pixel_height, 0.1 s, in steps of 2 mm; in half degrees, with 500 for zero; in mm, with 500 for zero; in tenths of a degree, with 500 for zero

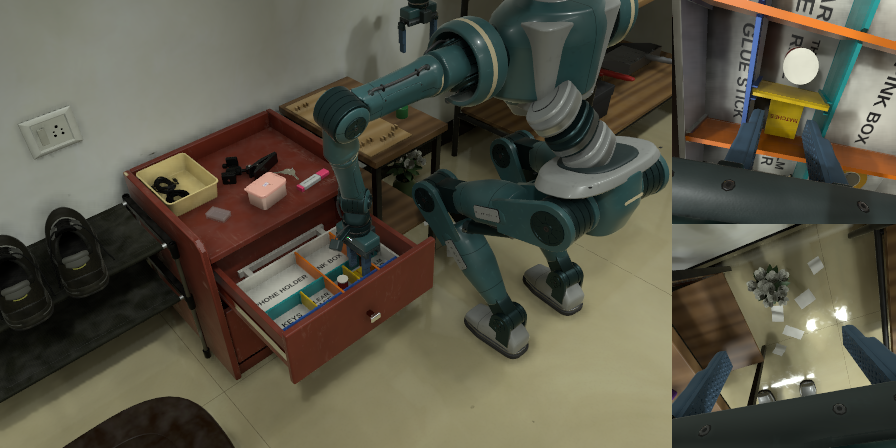R 208 788 1839, 1 100 0, 83 0 55, 110. L -11 1044 1095, 0 100 -1, -64 0 77, 39. Base. Camera 1386, -4 64 77, 100 7 0

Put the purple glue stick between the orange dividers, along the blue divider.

R417042299 L356251191500505500500 B500500500
